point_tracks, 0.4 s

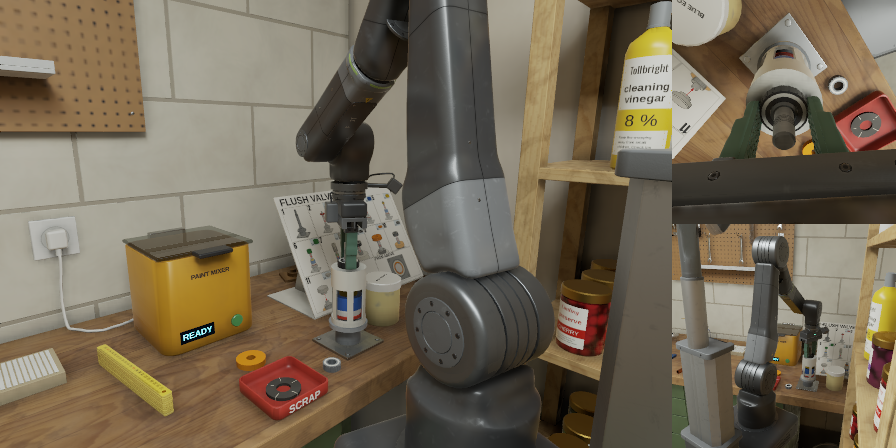R 24 69 810, 0 98 21, 16 21 -96, 40. Base. Camera 417, 0 -98 -21
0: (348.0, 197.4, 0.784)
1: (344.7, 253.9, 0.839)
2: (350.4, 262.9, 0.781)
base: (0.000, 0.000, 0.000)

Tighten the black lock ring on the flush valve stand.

0: (347.8, 197.2, 0.785)
1: (347.0, 254.3, 0.835)
2: (347.8, 262.1, 0.785)
